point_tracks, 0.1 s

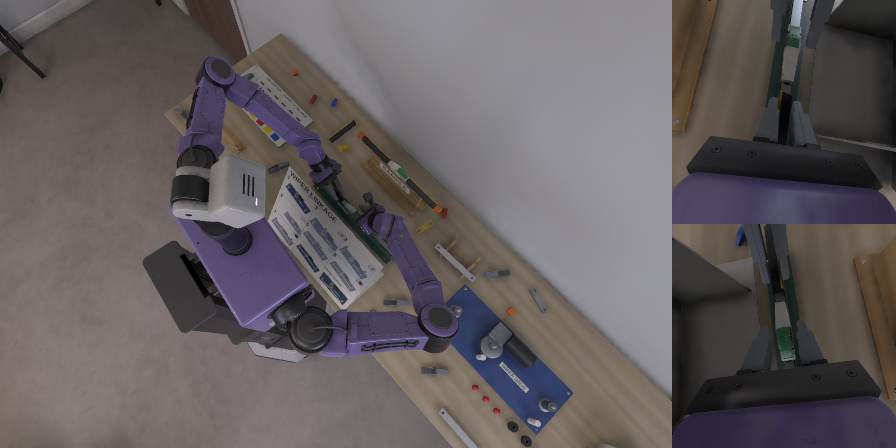R 75 -37 1303, -42 -22 88, 75 -63 20, 36. L 5 -106 1340, 43 69 58, -75 63 -19, 19. Base. Camera 2102, -1 -31 -95
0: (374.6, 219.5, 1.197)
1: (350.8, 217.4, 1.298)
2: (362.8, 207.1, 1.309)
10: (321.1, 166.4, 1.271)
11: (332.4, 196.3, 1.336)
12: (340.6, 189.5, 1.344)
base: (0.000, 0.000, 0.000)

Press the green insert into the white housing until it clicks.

0: (374.5, 219.4, 1.197)
1: (350.7, 217.3, 1.298)
2: (362.7, 207.0, 1.309)
10: (323.8, 169.6, 1.267)
11: (337.1, 197.7, 1.335)
12: (341.4, 194.2, 1.338)
